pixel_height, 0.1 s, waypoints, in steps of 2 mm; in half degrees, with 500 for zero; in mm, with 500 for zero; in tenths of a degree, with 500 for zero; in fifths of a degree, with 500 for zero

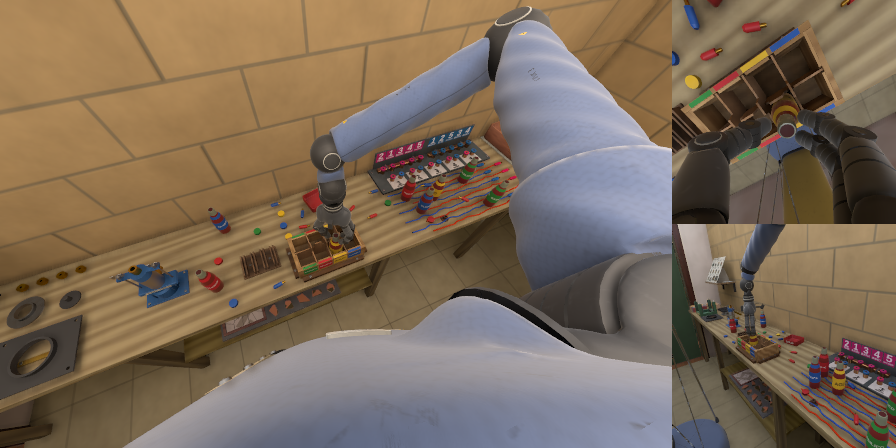R -6 749 432, 2 100 -1, 98 -2 -22, 32, tips 0 -28 177, 15 27 179, -15 27 178. Base. Head -15 57. Camera 1727, 0 84 54, 100 0 0

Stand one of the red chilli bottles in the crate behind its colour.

R333232500500500500503t500498500i500502500m500501500 B500501500 E501500
